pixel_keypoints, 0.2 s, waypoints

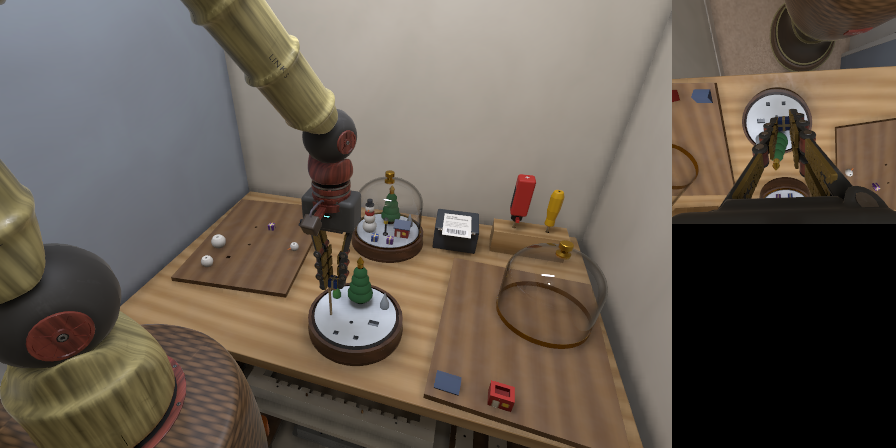R -4 100 715, 2 84 54, -94 -17 30, 17. Base. Camera 668, -3 -84 -54

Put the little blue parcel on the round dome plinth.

R496503509505583509492579505 B500500500
